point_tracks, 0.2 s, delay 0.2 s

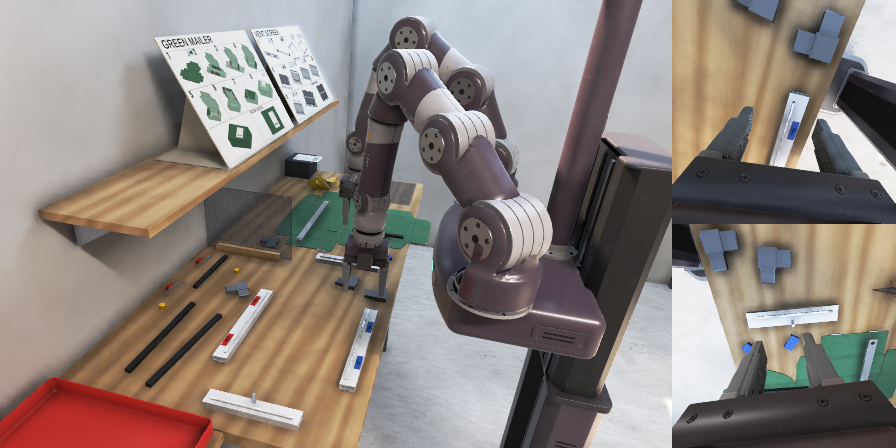R 55 -11 1241, -4 90 44, -99 -11 13, 45. L 65 148 1056, -5 90 43, 98 12 -15, 73. Base. Camera 681, 4 -90 -44
0: (357.7, 178.4, 1.188)
1: (366.5, 220.5, 1.237)
2: (343.2, 217.9, 1.245)
10: (366.8, 240.8, 1.005)
11: (382.5, 289.0, 1.049)
12: (343.4, 283.2, 1.063)
base: (0.000, 0.000, 0.000)

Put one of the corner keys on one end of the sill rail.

0: (357.4, 178.2, 1.189)
1: (366.2, 220.3, 1.237)
2: (342.9, 217.8, 1.245)
10: (381.4, 236.9, 1.078)
11: (395.6, 282.4, 1.120)
12: (359.2, 275.9, 1.140)
